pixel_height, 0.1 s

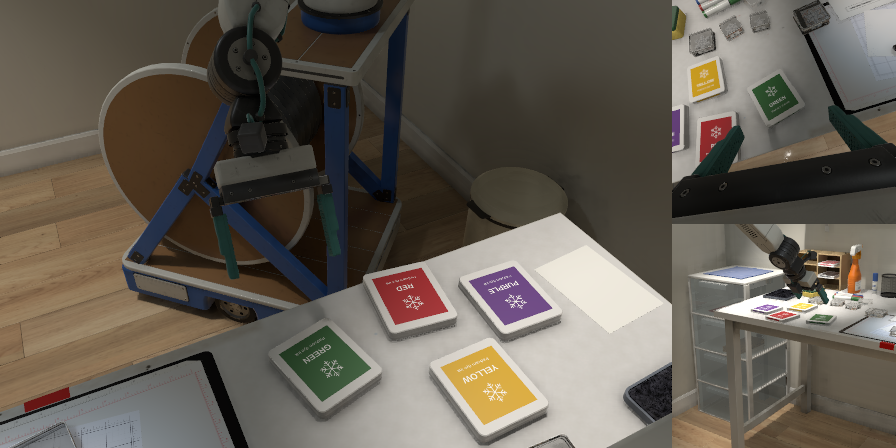R -63 497 534, 20 77 -61, -95 -1 -32, 110. Camera 607, 0 64 77, 100 0 0

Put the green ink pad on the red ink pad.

R298279097499482499500
